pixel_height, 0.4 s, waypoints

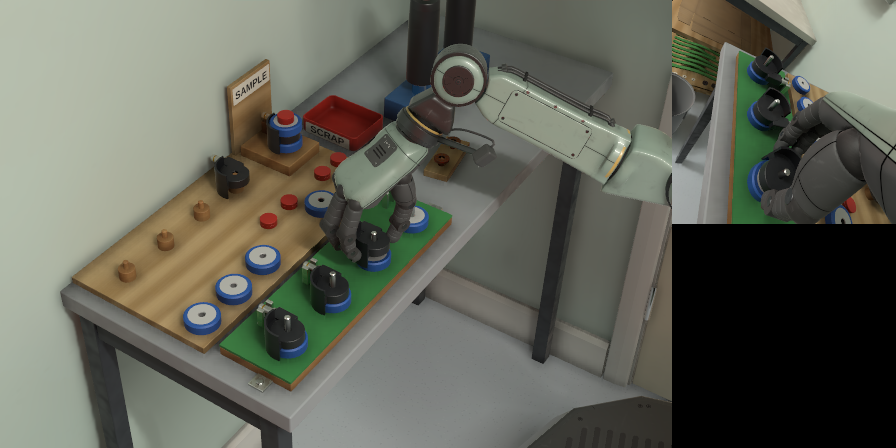R 48 1011 1170, -3 100 6, -90 0 -43, 45, tips 19 24 149, 31 88 150, 8 88 150, -13 51 67. Base. Camera 1071, 0 64 77, 100 0 0

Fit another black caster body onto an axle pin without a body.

R371243052500500500504t500498499i500503500m500503500r500499501 B500500500
